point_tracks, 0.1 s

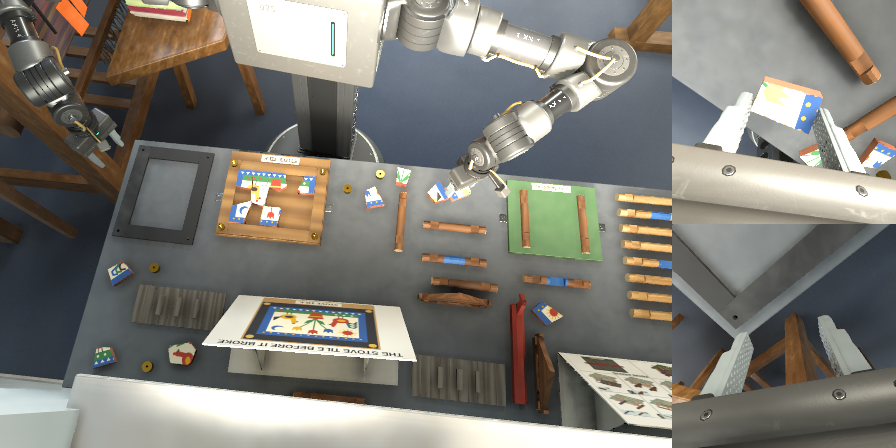R -599 -189 1194, -1 36 93, -53 79 -31, 64. L 330 -97 1202, -6 32 94, -90 40 -20, 60. Base. Camera 1179, 1 -35 -94
0: (84.9, 126.1, 1.082)
1: (118.8, 139.6, 1.207)
2: (97.0, 163.4, 1.181)
10: (475.3, 166.7, 1.088)
11: (446.5, 192.3, 1.194)
12: (471.7, 180.8, 1.209)
base: (0.000, 0.000, 0.000)

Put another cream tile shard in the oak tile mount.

0: (84.6, 126.8, 1.082)
1: (118.6, 140.2, 1.207)
2: (96.9, 164.0, 1.182)
10: (448.0, 178.0, 1.079)
11: (422.3, 201.6, 1.186)
12: (443.5, 188.7, 1.202)
